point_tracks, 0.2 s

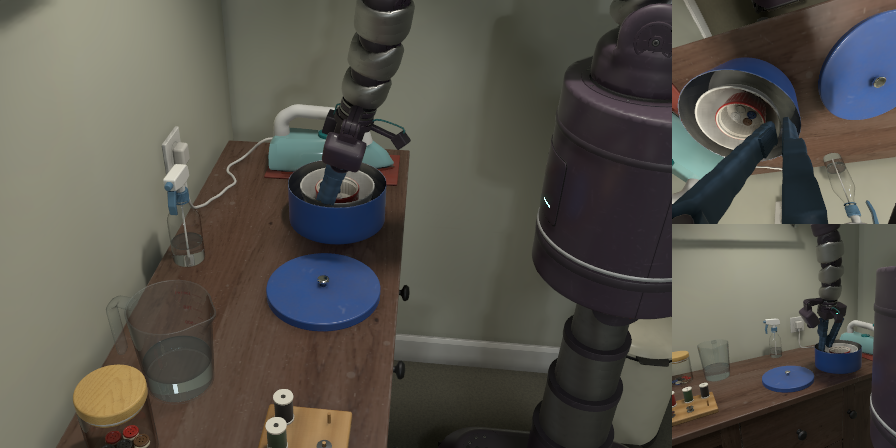R -17 -54 1333, -28 75 61, -19 58 -80, 12. Camera 778, 0 -84 -55
0: (344.3, 143.3, 1.260)
1: (328.0, 190.1, 1.345)
2: (324.6, 199.2, 1.320)

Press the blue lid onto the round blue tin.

0: (342.2, 135.6, 1.231)
1: (328.5, 182.5, 1.323)
2: (323.1, 196.6, 1.283)
